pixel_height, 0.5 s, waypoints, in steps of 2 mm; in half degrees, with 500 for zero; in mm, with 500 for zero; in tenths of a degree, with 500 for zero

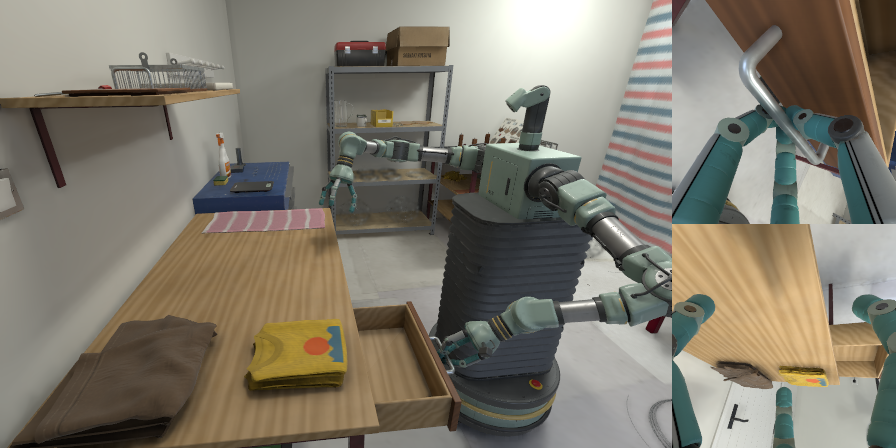R -9 423 1180, -25 89 -39, 74 -9 -66, 125, tips 0 -71 147, 61 35 147, -61 35 147. L 279 679 675, -79 62 6, -62 -78 -6, 0, tips 0 9 147, 5 -1 147, -5 -1 147. Base. Camera 1379, 0 39 92, 100 1 0

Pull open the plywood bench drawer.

R334203478500500500501t500500500i499500500m500500500 L449355350500500500536t500475483i468516471m532516471 B500500500
